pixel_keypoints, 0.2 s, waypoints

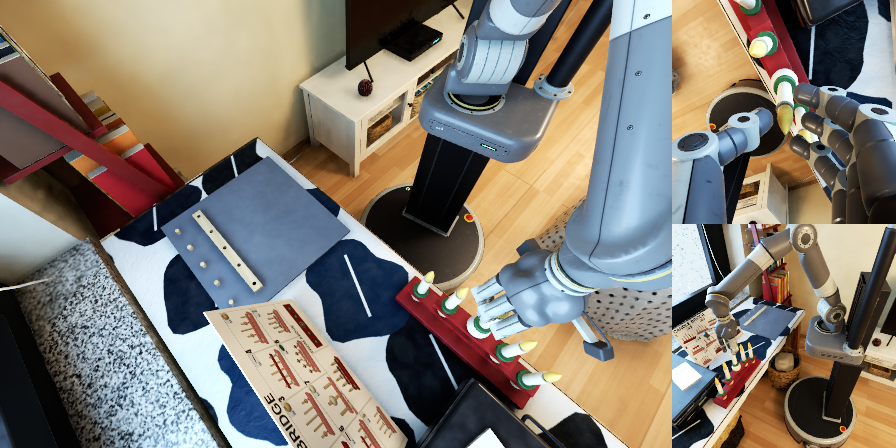R 303 150 546, 4 50 87, -96 25 -10, 28, tips 0 -23 175, 30 17 176, 0 28 178, -30 17 176. Base. Camera 831, -4 -50 -87

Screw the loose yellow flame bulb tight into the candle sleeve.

R723577414697607433664622429t500491501i500513502m500503500r500513502 B501500500
